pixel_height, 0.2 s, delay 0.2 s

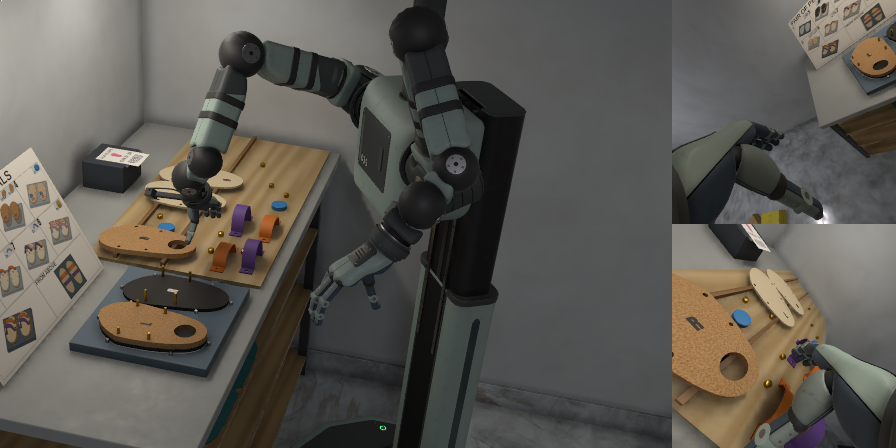R -216 969 1700, 0 100 0, 22 0 98, 81, tips 13 -27 93, 18 105 94, 3 106 94, -10 106 92. L 83 754 1121, 0 100 1, 94 -1 33, 81, tips 13 10 103, 18 -89 104, 3 -90 105, -11 -90 102. Base. Camera 1051, 4 48 88, 100 -9 0

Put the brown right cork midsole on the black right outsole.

R196224096500487500500t500498498i500502498m500502498r500502498 L344308296500500500500 B500500500
